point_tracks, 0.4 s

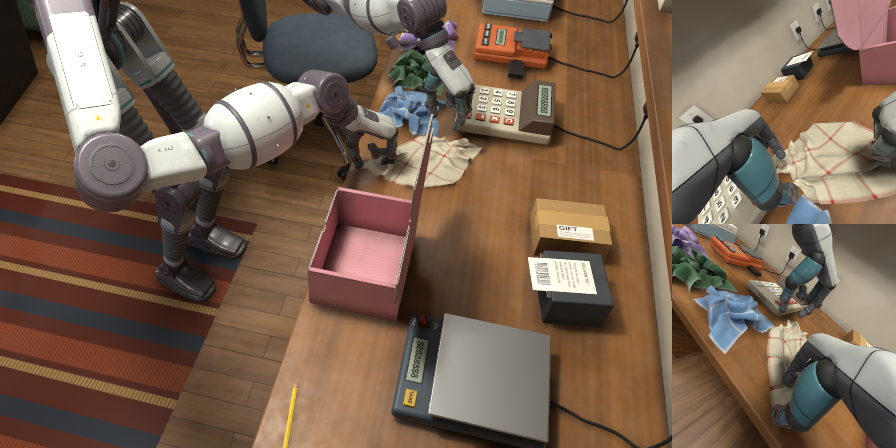R 84 -149 1429, 0 66 75, 99 -10 9, 23, tips 21 28 153, 22 89 155, 8 54 93. L 256 -250 1441, 0 67 74, -72 -51 46, 27, tips 21 -25 153, 22 -91 155, 8 -54 93. Base. Camera 1743, 0 -66 -75
0: (373.7, 118.4, 1.338)
1: (362.0, 159.8, 1.427)
2: (380.3, 158.1, 1.431)
3: (0.021, 0.028, 0.153)
4: (0.022, 0.089, 0.155)
5: (0.008, 0.054, 0.093)
10: (451.6, 72.9, 1.351)
11: (436.4, 112.1, 1.452)
12: (452.7, 120.9, 1.430)
13: (0.021, -0.025, 0.153)
14: (0.022, -0.091, 0.155)
15: (0.008, -0.054, 0.093)
base: (0.000, 0.000, 0.000)

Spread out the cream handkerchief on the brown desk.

0: (373.8, 119.3, 1.340)
1: (364.0, 160.4, 1.429)
2: (378.3, 159.1, 1.432)
3: (0.021, 0.035, 0.154)
4: (0.023, 0.084, 0.155)
10: (451.9, 72.9, 1.351)
11: (436.6, 112.2, 1.451)
12: (453.0, 120.9, 1.429)
13: (0.022, -0.025, 0.153)
15: (0.008, -0.054, 0.094)
